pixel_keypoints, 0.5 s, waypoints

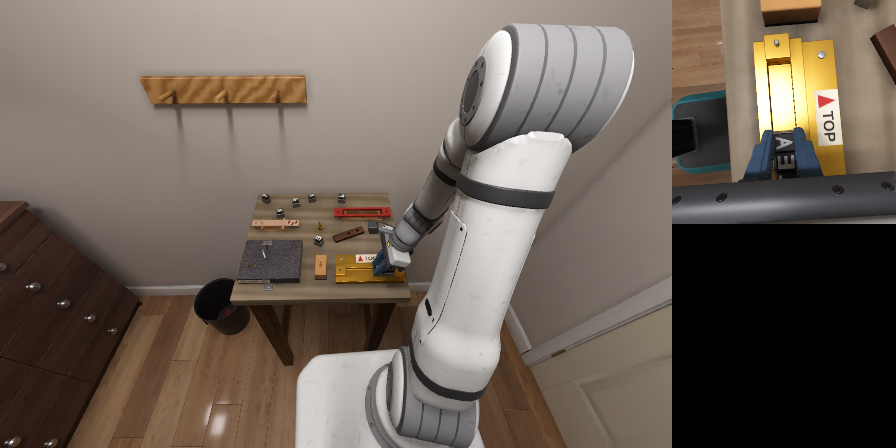R 119 123 738, -36 63 69, -2 -75 67, 20. Camera 678, 0 -66 -75

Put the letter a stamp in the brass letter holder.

R562526501542575494539550508
